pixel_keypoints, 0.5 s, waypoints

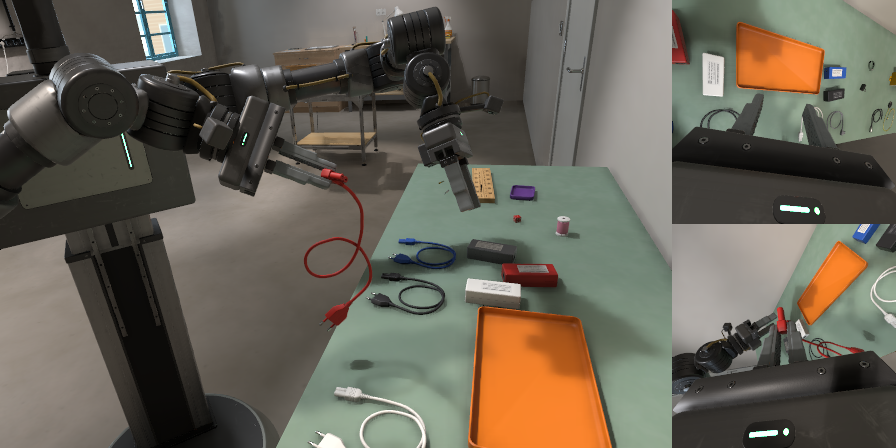R -16 -64 589, 92 34 18, -32 94 -14, 11. L 211 -34 725, 31 95 -9, -44 6 -90, 56. Camera 1355, -8 -90 -42

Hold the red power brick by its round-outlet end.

R402376514493414510487436515 L631410595666503625665487616
